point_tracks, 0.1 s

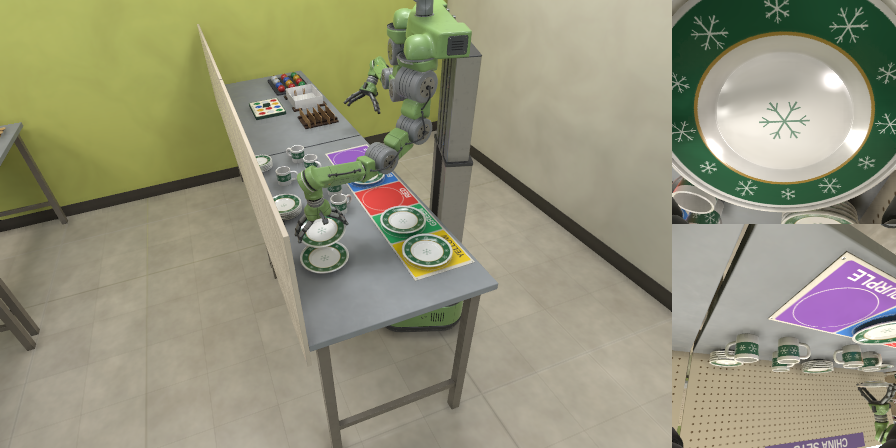R 135 -617 2330, -37 93 6, 78 34 -53, 126, tips 18 -101 127, 18 102 128, -18 102 128, -18 -102 129. L -53 22 1602, 12 66 74, -92 35 -17, 126, tips 19 92 135, 18 -91 135, -18 -92 135, -18 91 135. Base. Camera 1919, -7 -79 -61
0: (368.1, 87.8, 2.323)
1: (349.2, 106.2, 2.369)
2: (371.0, 111.6, 2.291)
3: (0.018, -0.101, 0.127)
4: (0.018, 0.102, 0.128)
5: (-0.018, 0.102, 0.128)
6: (-0.018, -0.102, 0.129)
10: (316.0, 206.6, 1.513)
11: (302.5, 236.0, 1.590)
12: (338.9, 222.0, 1.615)
13: (0.019, 0.092, 0.135)
14: (0.018, -0.091, 0.135)
15: (-0.018, -0.092, 0.135)
16: (-0.018, 0.091, 0.135)
base: (0.000, 0.000, 0.000)

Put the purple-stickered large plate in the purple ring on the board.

0: (368.2, 87.8, 2.323)
1: (349.2, 106.2, 2.369)
2: (371.0, 111.6, 2.291)
4: (0.018, 0.102, 0.129)
5: (-0.018, 0.102, 0.129)
10: (313.3, 199.1, 1.514)
11: (301.6, 225.9, 1.606)
12: (337.2, 210.1, 1.620)
13: (0.018, 0.083, 0.140)
14: (0.018, -0.078, 0.142)
15: (-0.018, -0.078, 0.143)
16: (-0.018, 0.078, 0.143)
